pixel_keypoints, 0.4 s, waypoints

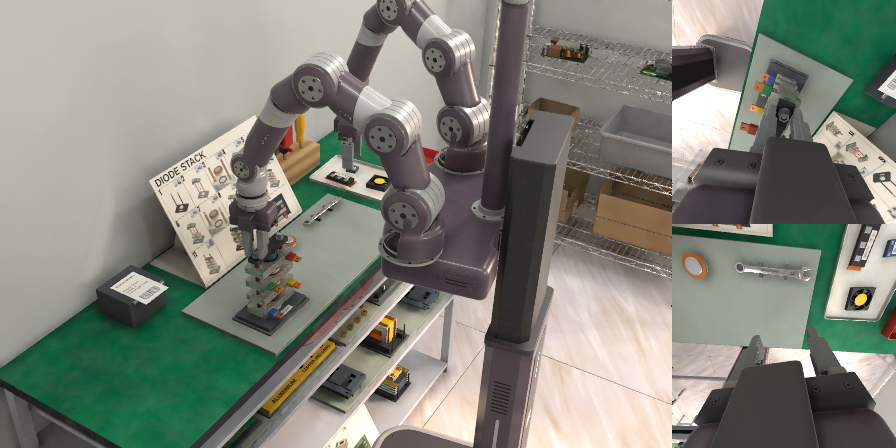R 42 -175 2301, 0 83 56, 30 -53 79, 63. L -178 58 1929, 1 84 55, -94 -18 29, 23. Base. Camera 1324, 0 -83 -55

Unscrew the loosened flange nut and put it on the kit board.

R515340500 L416469500417530505422546494 B501500500
